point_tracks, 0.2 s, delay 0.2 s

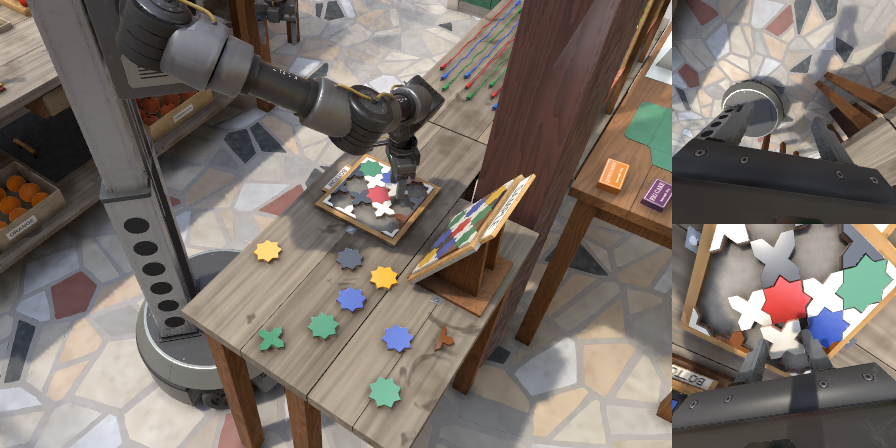R 155 -95 1452, -1 66 75, -18 -74 65, 47. L -167 -538 1672, 0 67 75, 99 9 -7, 80. Base. Camera 1879, 0 -66 -75
0: (400.5, 149.5, 1.362)
1: (399.5, 194.8, 1.430)
2: (392.8, 176.4, 1.474)
10: (274.7, -0.6, 1.583)
11: (294.7, 39.8, 1.668)
12: (261.0, 37.7, 1.676)
base: (0.000, 0.000, 0.000)

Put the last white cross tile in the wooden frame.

0: (401.4, 148.7, 1.377)
1: (400.0, 191.9, 1.449)
2: (394.5, 176.8, 1.485)
10: (274.6, -0.5, 1.582)
11: (294.6, 39.8, 1.668)
12: (261.0, 37.7, 1.675)
